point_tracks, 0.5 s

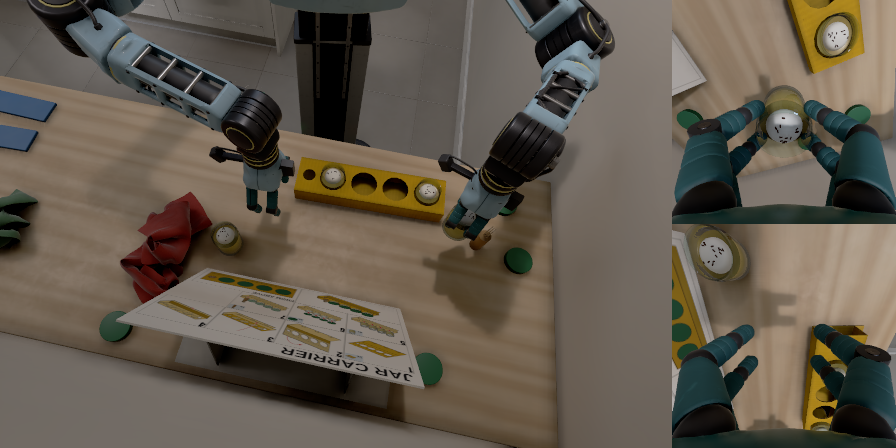R -128 -62 736, -3 38 92, 17 -91 38, 57, tips 18 -37 131, 19 37 131, -19 37 131, -19 -37 131. L 240 -14 687, -3 40 92, 55 -76 35, 37, tips 19 27 130, 19 -27 131, -19 -26 131, -19 27 131. Base. Camera 1648, 4 -39 -92
0: (261.5, 158.8, 0.626)
1: (265.9, 209.1, 0.721)
2: (275.0, 174.9, 0.751)
3: (0.018, -0.037, 0.131)
4: (0.019, 0.037, 0.131)
5: (-0.019, 0.037, 0.131)
6: (-0.019, -0.037, 0.131)
10: (492.2, 183.3, 0.577)
11: (471.3, 204.3, 0.697)
12: (458.2, 227.4, 0.677)
13: (0.019, 0.027, 0.130)
14: (0.019, -0.027, 0.131)
15: (-0.019, -0.026, 0.131)
16: (-0.019, 0.027, 0.131)
base: (0.000, 0.000, 0.000)

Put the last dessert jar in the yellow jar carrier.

0: (200.5, 190.7, 0.602)
1: (213.0, 238.4, 0.698)
2: (224.5, 202.2, 0.728)
3: (0.019, -0.036, 0.131)
6: (-0.019, -0.038, 0.131)
10: (431.7, 131.8, 0.619)
11: (416.2, 160.5, 0.738)
12: (413.0, 178.4, 0.722)
13: (0.019, 0.009, 0.124)
14: (0.019, 0.003, 0.119)
15: (-0.019, 0.003, 0.119)
16: (-0.019, -0.003, 0.119)
